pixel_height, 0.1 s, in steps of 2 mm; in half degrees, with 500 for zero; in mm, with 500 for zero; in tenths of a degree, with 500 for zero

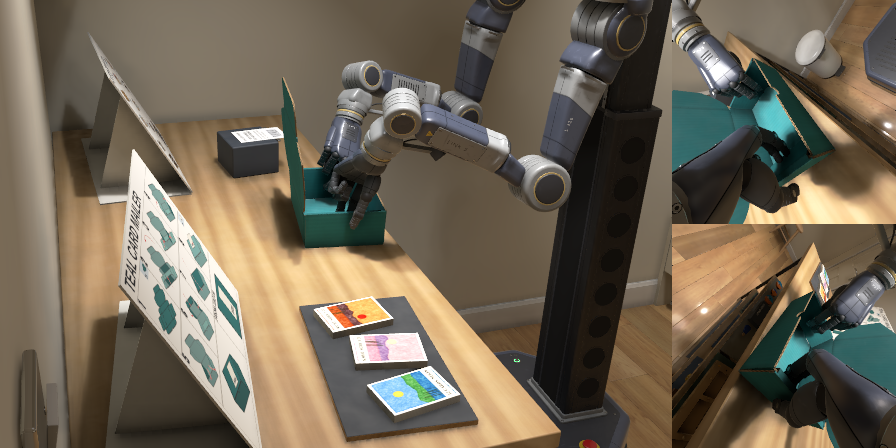R 6 670 1618, -43 90 5, 12 11 -99, 4, tips 15 35 124, 24 54 126, 6 54 125, -11 43 56, -22 42 51. L 43 651 1406, -30 88 -36, 29 -27 -92, 39, tips 15 -21 124, 24 -77 126, 6 -75 125, -10 -40 66, -21 -39 60. Base. Camera 1544, 1 43 90, 100 -3 0

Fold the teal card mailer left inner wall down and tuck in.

R329184437500500500496t503521492i498489496m499492496r500500500l501499501 L348224440495512502498t500496500i500499500m500498500r500500500l500500499 B500500500
